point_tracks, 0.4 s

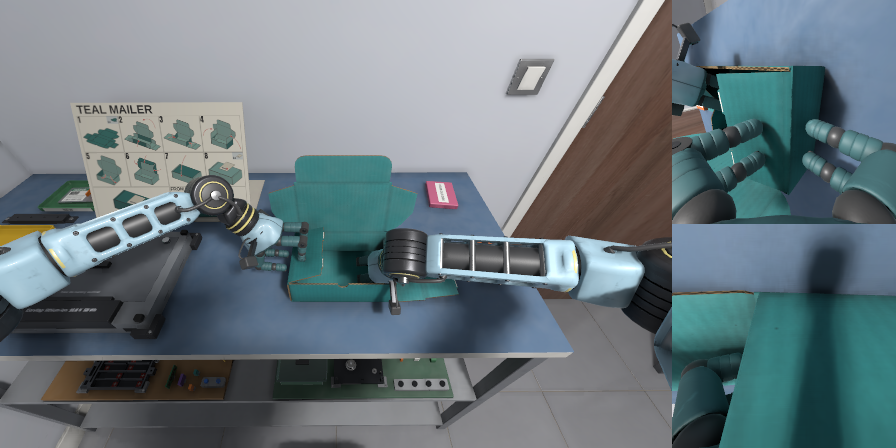R 104 111 637, -2 29 96, -100 3 -3, 0, tips 18 -9 105, 19 5 103, -19 5 103, -19 -9 106. L -81 75 593, 61 56 55, -79 43 43, 37, tips 19 27 111, 19 -26 111, -19 -26 111, -19 27 111. Base. Head 0 45. Camera 1380, 0 -71 -70
0: (390.8, 263.1, 0.523)
1: (384.3, 270.8, 0.638)
2: (375.7, 271.1, 0.637)
3: (0.018, -0.009, 0.105)
4: (0.019, 0.005, 0.103)
5: (-0.019, 0.005, 0.103)
6: (-0.019, -0.009, 0.106)
10: (253.6, 227.1, 0.526)
11: (287.5, 263.1, 0.605)
12: (307.0, 253.0, 0.580)
13: (0.019, 0.027, 0.111)
14: (0.019, -0.026, 0.111)
15: (-0.019, -0.026, 0.111)
16: (-0.019, 0.027, 0.111)
base: (0.000, 0.000, 0.000)
head: (-0.001, 0.784)

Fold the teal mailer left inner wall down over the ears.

0: (388.7, 267.0, 0.534)
1: (382.5, 272.6, 0.650)
2: (374.0, 272.9, 0.649)
3: (0.018, 0.000, 0.098)
4: (0.019, -0.007, 0.093)
5: (-0.019, -0.007, 0.093)
6: (-0.019, 0.008, 0.090)
10: (276.7, 227.0, 0.528)
11: (289.9, 265.8, 0.614)
12: (313.9, 260.8, 0.601)
13: (0.019, 0.026, 0.111)
14: (0.019, -0.027, 0.111)
15: (-0.019, -0.027, 0.111)
head: (-0.003, 0.783)
